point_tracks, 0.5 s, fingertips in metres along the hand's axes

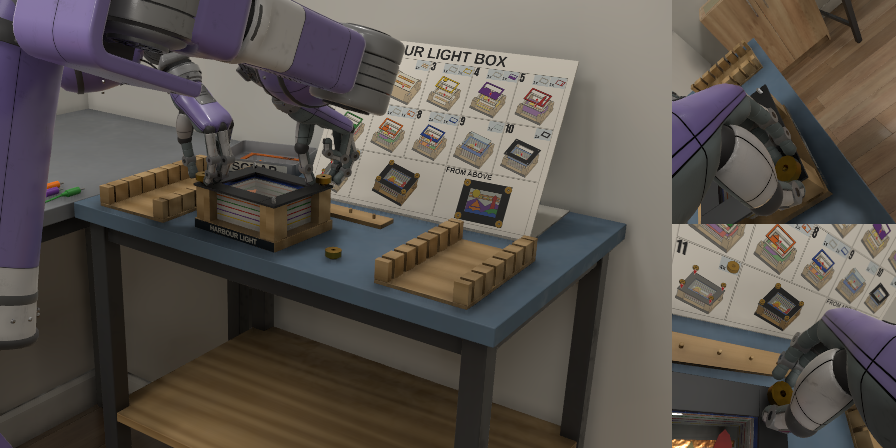R -20 -76 1442, -2 94 33, 87 -14 47, 27, tips 16 26 124, 23 68 125, 7 69 125, -10 41 59. L -208 -80 1439, -3 94 34, -76 -24 60, 26, tips 16 -27 123, 24 -68 125, 6 -68 125, -10 -41 57. Base. Camera 503, 2 -94 -34
0: (323.7, 98.7, 1.403)
1: (308.9, 176.1, 1.431)
2: (335.4, 172.6, 1.453)
3 thumb: (0.016, 0.026, 0.124)
4 index: (0.023, 0.068, 0.125)
5 middle: (0.007, 0.069, 0.125)
6 ring: (-0.010, 0.041, 0.059)
10: (200.2, 96.4, 1.398)
11: (192.2, 169.0, 1.453)
12: (212.1, 175.1, 1.425)
13 thumb: (0.016, -0.027, 0.123)
14 index: (0.024, -0.068, 0.125)
15 middle: (0.006, -0.068, 0.125)
16 ring: (-0.010, -0.041, 0.057)
base: (0.000, 0.000, 0.000)

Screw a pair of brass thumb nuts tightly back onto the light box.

0: (323.1, 98.7, 1.401)
1: (321.3, 178.3, 1.420)
2: (322.1, 170.8, 1.460)
3 thumb: (0.015, 0.030, 0.124)
4 index: (0.024, 0.065, 0.125)
5 middle: (0.007, 0.063, 0.125)
6 ring: (-0.010, 0.041, 0.066)
10: (199.9, 95.7, 1.397)
11: (188.1, 172.6, 1.431)
12: (216.1, 170.4, 1.445)
13 thumb: (0.015, -0.029, 0.124)
14 index: (0.024, -0.064, 0.125)
15 middle: (0.006, -0.064, 0.125)
16 ring: (-0.010, -0.040, 0.066)
